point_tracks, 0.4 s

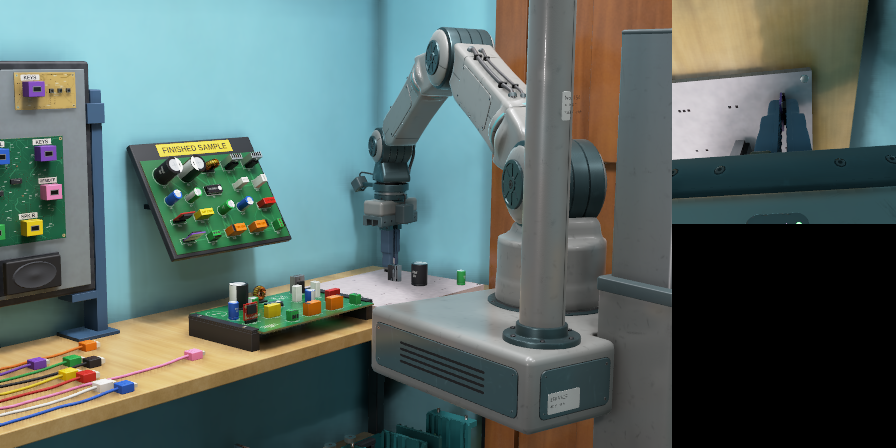R 105 71 2056, 0 99 14, 67 -11 74, 4. Base. Camera 407, 0 -99 -15
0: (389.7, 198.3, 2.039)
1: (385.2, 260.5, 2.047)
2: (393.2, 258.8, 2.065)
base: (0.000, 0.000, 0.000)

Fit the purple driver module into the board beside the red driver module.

0: (389.7, 192.7, 2.038)
1: (385.9, 254.8, 2.047)
2: (392.5, 253.5, 2.062)
